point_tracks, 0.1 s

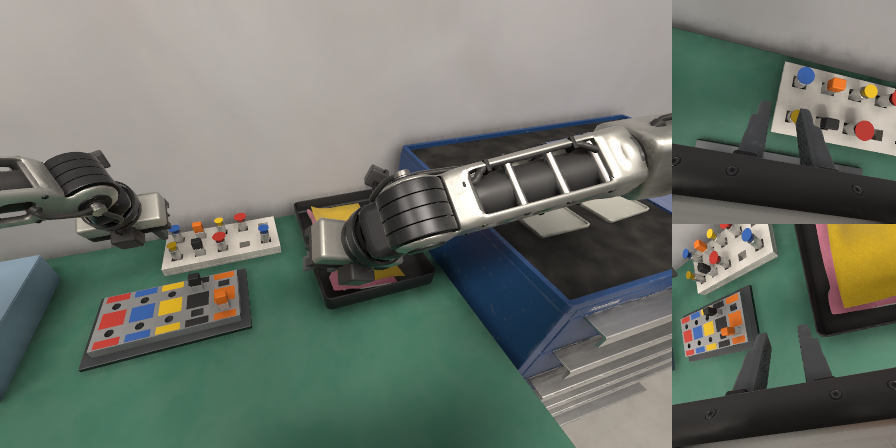R -22 59 457, -46 32 83, 89 11 45, 29. L -336 20 560, -16 32 94, 96 -19 23, 28. Base. Head -20 40. Camera 468, 0 -77 -64
0: (363.3, 240.2, 0.357)
1: (304.8, 261.7, 0.446)
2: (334.9, 263.2, 0.468)
10: (117.3, 210.6, 0.448)
11: (164.6, 231.5, 0.565)
12: (136.1, 236.6, 0.554)
base: (0.000, 0.000, 0.000)
head: (-0.350, 0.698)

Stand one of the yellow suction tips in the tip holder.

0: (383.5, 240.9, 0.358)
1: (318.7, 261.3, 0.444)
2: (347.7, 264.0, 0.467)
10: (132.1, 211.5, 0.460)
11: (175.5, 231.2, 0.577)
12: (147.8, 236.3, 0.567)
